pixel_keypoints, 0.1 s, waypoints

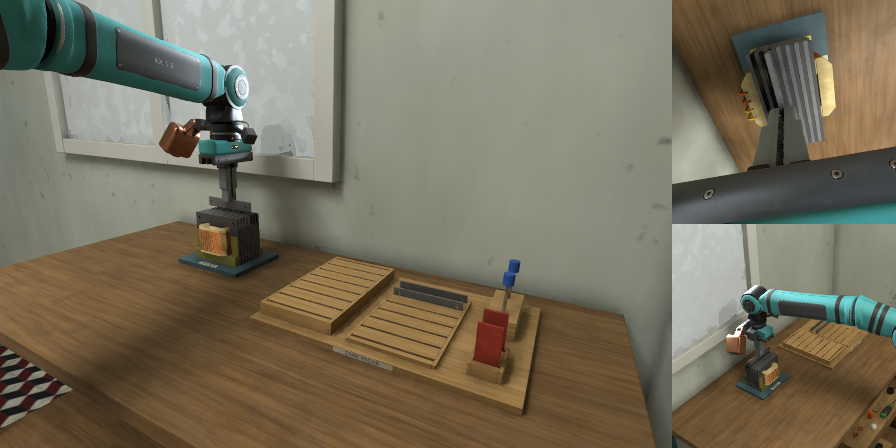R -232 -60 864, -2 96 27, -50 22 -84, 3. Camera 324, 1 -96 -27

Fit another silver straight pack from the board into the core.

R390380503396463500391464506
